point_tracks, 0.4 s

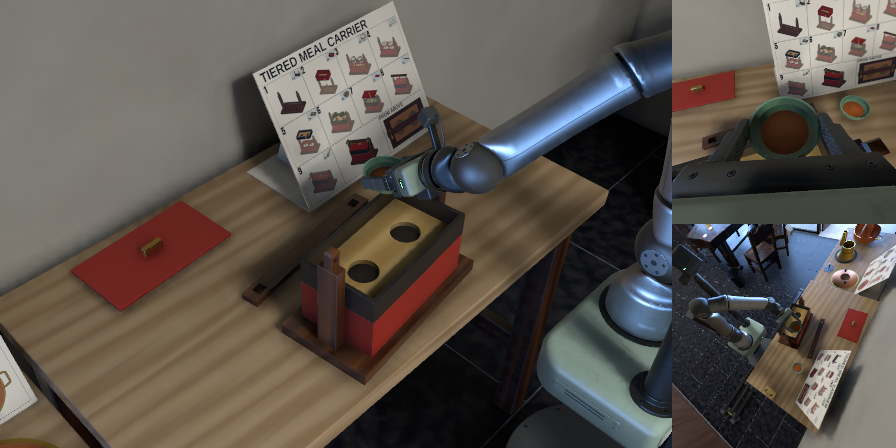R 90 -89 1355, -53 -3 85, 78 -41 47, 83. Base. Camera 1849, 1 -74 -67
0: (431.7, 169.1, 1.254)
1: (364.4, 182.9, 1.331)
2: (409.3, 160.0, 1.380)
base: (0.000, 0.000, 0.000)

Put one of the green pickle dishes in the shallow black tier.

0: (452.7, 198.1, 1.235)
1: (387.0, 207.3, 1.318)
2: (429.2, 186.8, 1.359)
